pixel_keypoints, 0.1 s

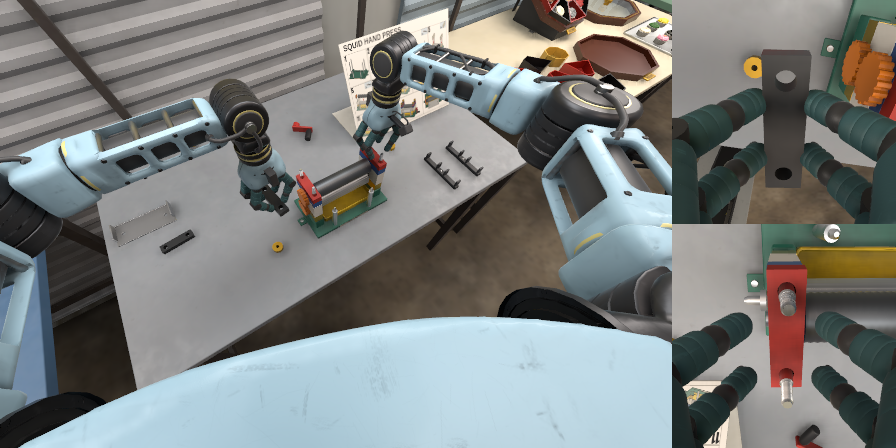R 103 -201 664, -2 48 88, -84 46 -27, 34, tips 18 -25 131, 19 25 131, -19 25 131, -19 -25 131. L -141 -59 568, 0 48 88, 75 -58 32, 17, tips 18 17 130, 19 -16 130, -19 -17 130, -19 17 130. Base. Camera 673, 0 -47 -88

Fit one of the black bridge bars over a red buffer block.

R547322500547376502529390498t500500500i500500500m500500500r500500500 L443371518457427511448434522t500477489i500534480m500535479r500464478 B500500500
